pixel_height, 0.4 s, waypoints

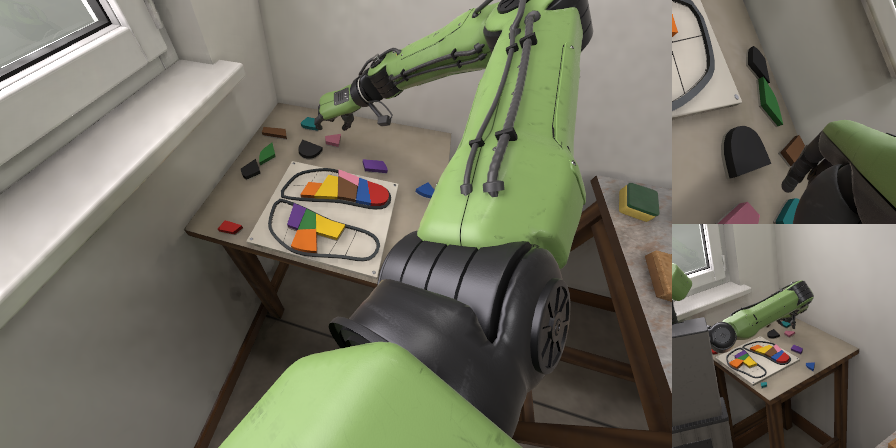R -10 460 644, -8 89 46, -100 -7 -6, 35, tips 15 13 125, 15 81 126, 7 44 74, -10 40 66. Base. Head -49 56. Camera 522, 0 82 57, 100 0 0

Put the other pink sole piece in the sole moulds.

R331125062504505501501t500500500i500500500m500500500r500500500 B500500500
